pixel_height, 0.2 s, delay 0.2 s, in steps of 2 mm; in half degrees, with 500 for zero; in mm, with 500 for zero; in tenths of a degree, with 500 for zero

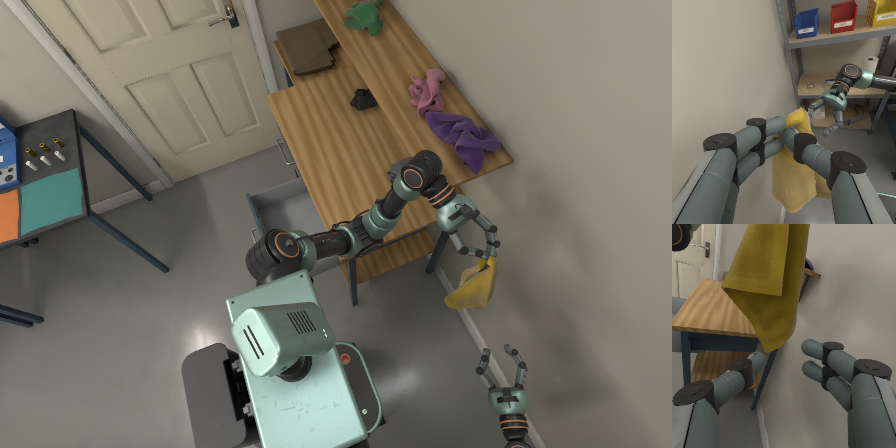R 351 1062 138, 1 18 98, 93 -37 5, 34, tips 0 -26 145, 12 25 146, -12 25 146. L 285 819 322, 61 44 -66, -79 26 -56, 0, tips 0 6 145, 12 -6 146, -12 -7 146. Base. Camera 2148, -6 90 44, 100 6 0

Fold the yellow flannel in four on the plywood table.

R497352543500500500499t500500500i500500500m500500500 L486251665t500478487i500517491m500517491 B500500500
